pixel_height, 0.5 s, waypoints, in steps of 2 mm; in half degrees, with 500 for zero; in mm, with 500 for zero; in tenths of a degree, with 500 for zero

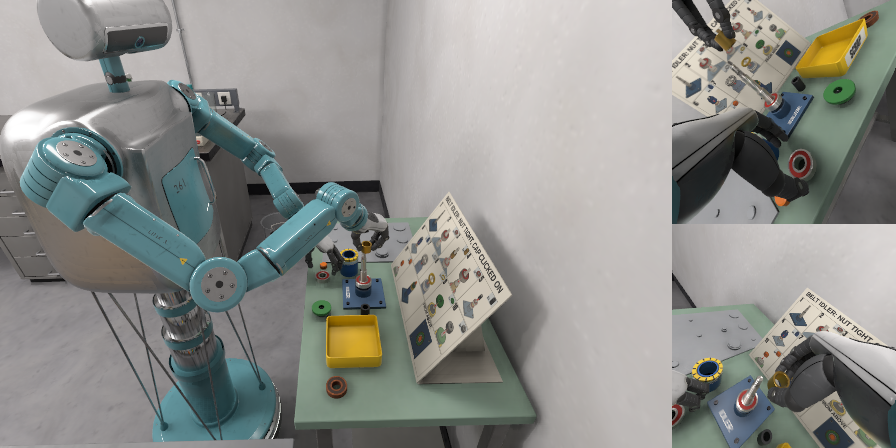R 64 533 748, -11 96 24, 92 0 40, 20, tips 15 29 124, 21 64 125, 4 64 125. L -59 687 851, 0 100 0, -93 0 38, 65, tips 15 -7 125, 21 -86 126, 4 -86 125. Base. Camera 1552, -1 53 85, 100 3 0

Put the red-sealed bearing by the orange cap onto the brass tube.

R363242503499500500485t502516495i500489497m500494498 L321266433500500500501t500499500i500500500m500500500 B500500500
